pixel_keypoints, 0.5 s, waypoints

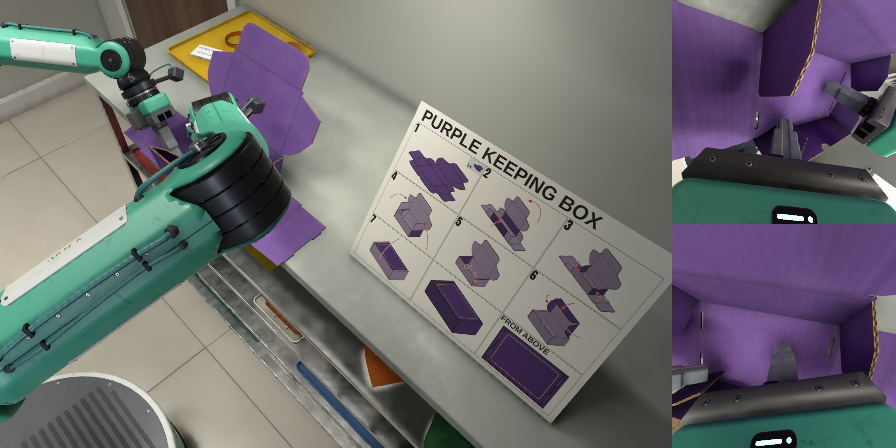R -200 -92 1077, -2 39 92, 90 40 -15, 0. L -322 -137 1092, 41 86 31, 57 3 -82, 0. Base. Camera 802, 0 -62 -78

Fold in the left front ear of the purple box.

R390389509396432508405437508 L314317474348400486343400485 B500500500
